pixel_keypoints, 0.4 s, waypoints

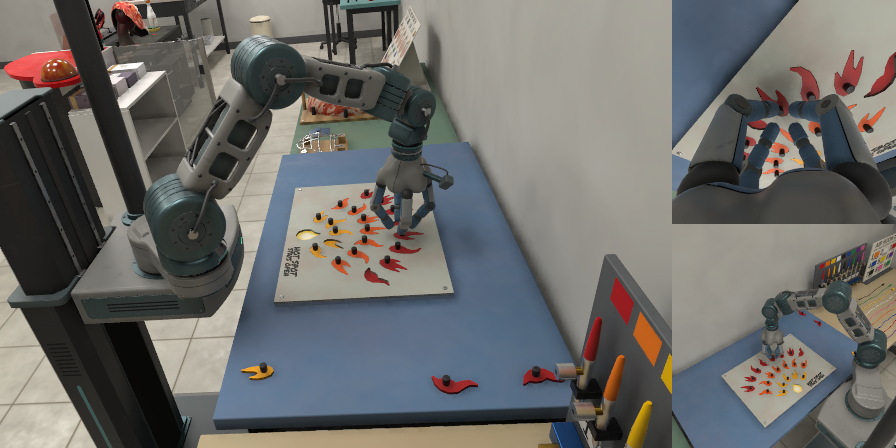R 138 -6 1092, 0 82 57, -100 2 -2, 26, tips 0 -23 157, 22 0 157, 0 23 158, -22 0 158. Base. Camera 642, -9 -84 -53

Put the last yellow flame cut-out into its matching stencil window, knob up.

R542446439552527433529518453t500500500i501500500m500500500r500500500 B500500500
